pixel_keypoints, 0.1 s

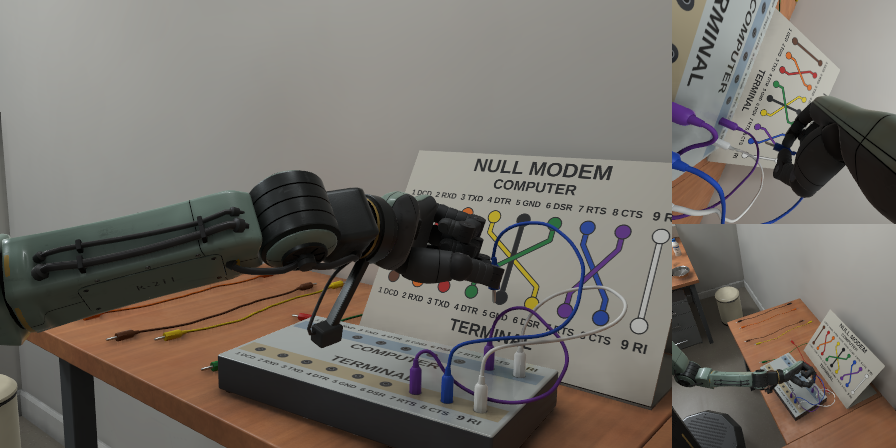R 179 52 712, 96 27 5, 0 -20 98, 0, tips 23 48 128, 25 72 130, 8 54 75, -13 51 67. Base. Camera 326, 0 -99 -17

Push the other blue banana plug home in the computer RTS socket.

R534574539638622536634612541t501510493i501490494m500499500r500501500 B500500500
